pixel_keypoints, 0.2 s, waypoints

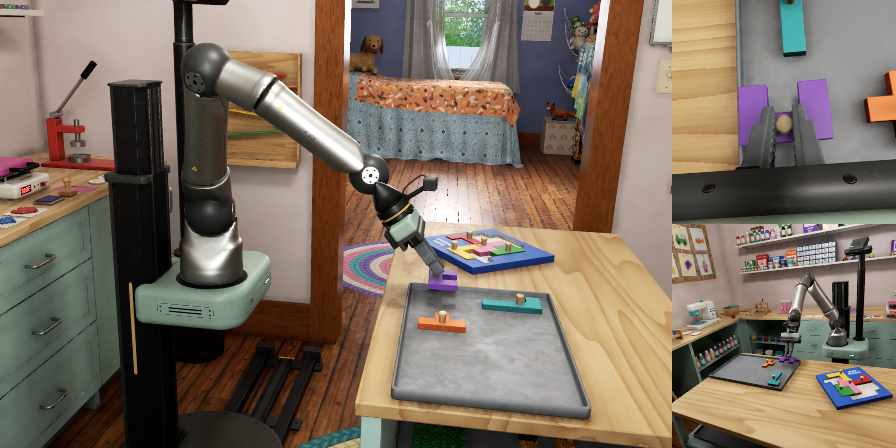R 195 83 1348, 59 80 13, -16 27 -95, 13. Base. Camera 524, 3 -96 -28

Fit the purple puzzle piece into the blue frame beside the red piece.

R571474524605542521606547530 B500500500
